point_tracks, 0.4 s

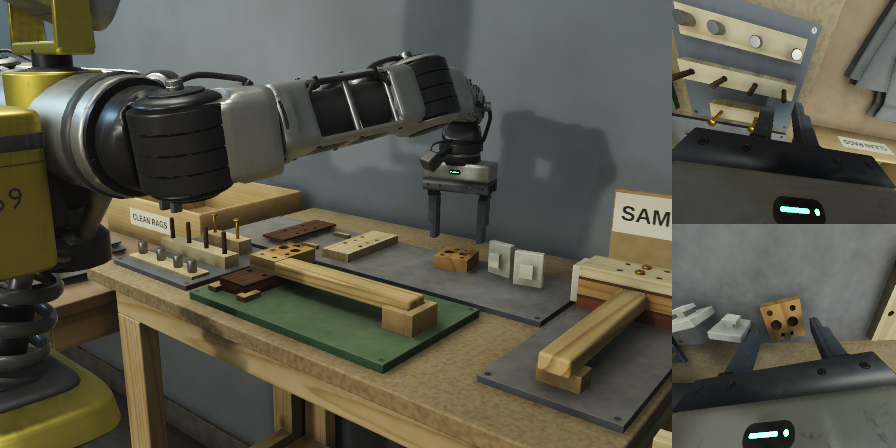R 202 15 1086, 1 97 26, -86 -12 49, 69. L -302 -35 1189, 1 97 25, -75 -16 65, 24. Base. Camera 1220, -1 -97 -26
0: (459.4, 160.5, 1.055)
1: (482.5, 235.4, 1.065)
2: (431.5, 228.5, 1.108)
10: (164.6, 137.7, 1.159)
11: (162.6, 201.8, 1.204)
12: (176.8, 205.3, 1.175)
base: (0.000, 0.000, 0.000)

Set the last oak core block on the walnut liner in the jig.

0: (458.0, 183.7, 1.066)
1: (481.0, 257.7, 1.075)
2: (430.5, 250.0, 1.118)
